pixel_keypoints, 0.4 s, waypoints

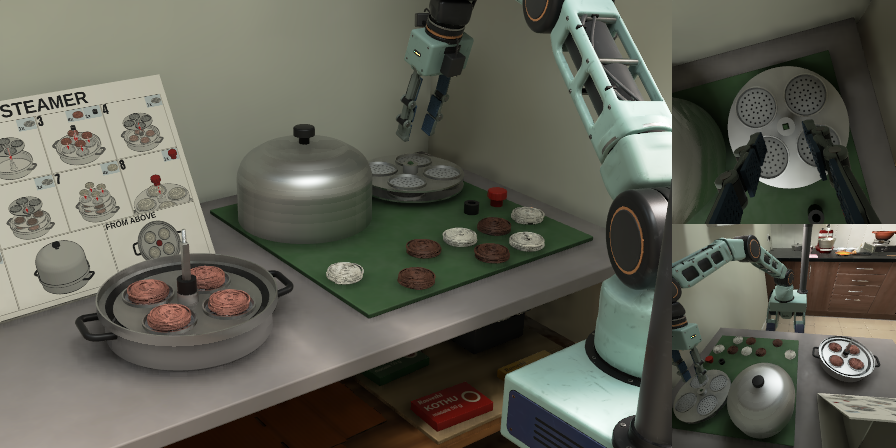R 145 -176 1686, -18 78 60, 81 -23 54, 47. Base. Camera 636, 0 -92 -40

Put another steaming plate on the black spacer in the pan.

R589315522560403521587394521 B500500500
